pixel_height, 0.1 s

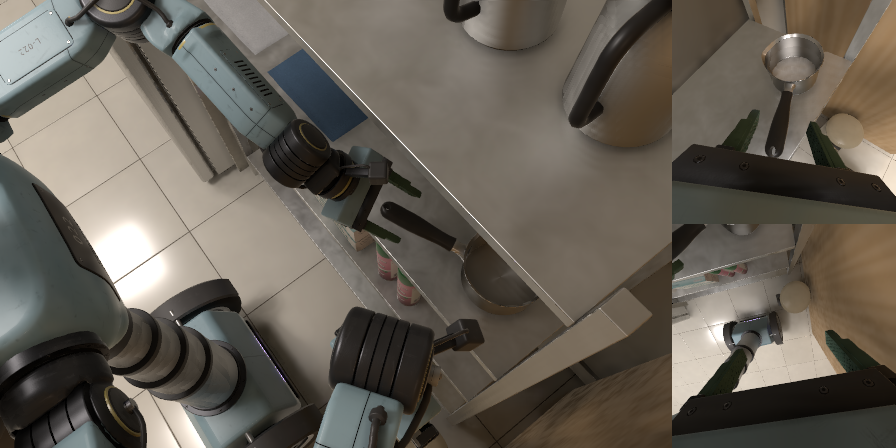R -6 644 70, 0 100 0, 59 0 -80, 110. L 27 773 344, 67 73 -12, -45 27 -85, 66. Camera 908, -9 92 39, 100 10 0

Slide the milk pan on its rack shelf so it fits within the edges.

R384388264 L403216115500500500500
